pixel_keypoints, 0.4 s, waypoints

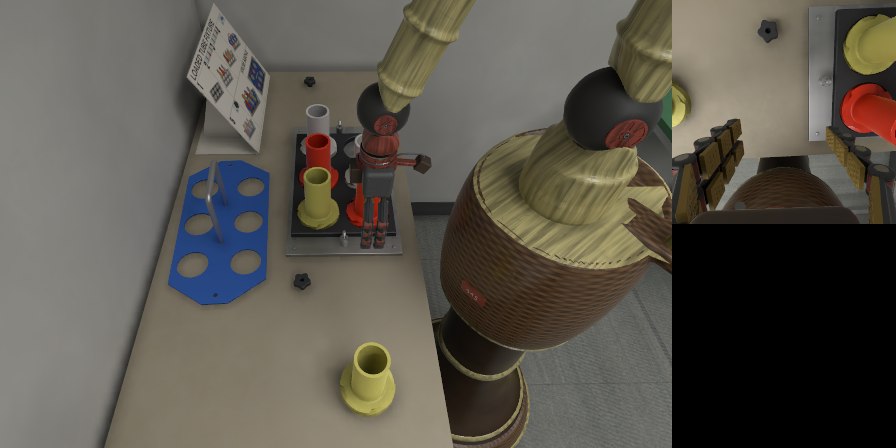R 70 -5 895, -1 62 78, -2 -78 62, 95. Base. Camera 895, 1 -64 -77

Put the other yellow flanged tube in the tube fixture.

R541542382537641387533560399
